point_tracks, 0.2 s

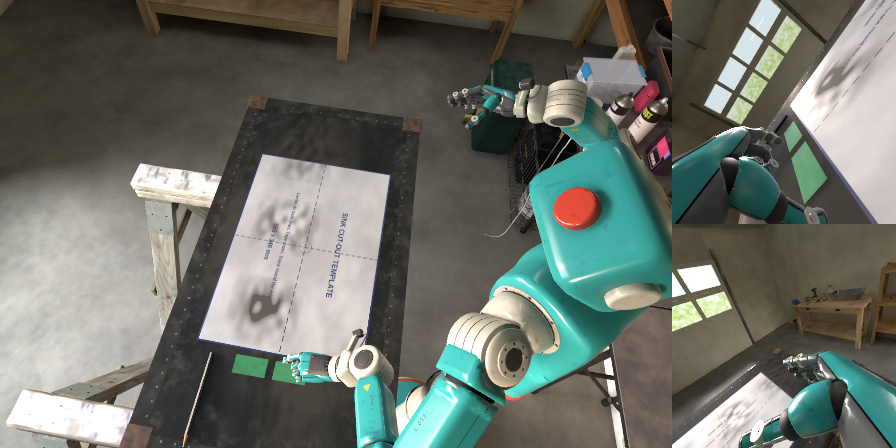R 219 -198 781, -88 43 19, -24 -77 59, 63, tips 10 -8 81, 14 69 82, 3 70 83, -8 70 80, -19 69 68. L -62 271 845, -35 45 82, 93 31 22, 47, tips 10 7 80, 10 -69 80, 4 -29 51, -7 -26 47, -14 -25 43. Camera 2035, 4 -52 -85
0: (526.0, 76.7, 0.758)
1: (470.0, 125.4, 0.756)
2: (450.5, 95.8, 0.805)
3: (0.010, -0.008, 0.081)
4: (0.014, 0.069, 0.082)
5: (0.003, 0.070, 0.083)
6: (-0.008, 0.070, 0.080)
7: (-0.019, 0.069, 0.068)
10: (323.0, 352.8, 0.746)
11: (318.9, 370.0, 0.852)
12: (285.9, 361.6, 0.837)
13: (0.010, 0.007, 0.080)
14: (0.010, -0.069, 0.080)
15: (0.004, -0.029, 0.051)
16: (-0.007, -0.026, 0.047)
17: (-0.014, -0.025, 0.043)

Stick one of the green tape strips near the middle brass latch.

0: (526.1, 76.8, 0.758)
1: (470.0, 125.4, 0.756)
2: (450.6, 95.7, 0.805)
10: (323.1, 353.2, 0.746)
11: (318.4, 370.2, 0.852)
12: (286.7, 362.1, 0.838)
13: (0.010, 0.005, 0.078)
14: (0.010, -0.065, 0.077)
15: (0.005, -0.028, 0.049)
16: (-0.007, -0.026, 0.044)
17: (-0.014, -0.026, 0.039)
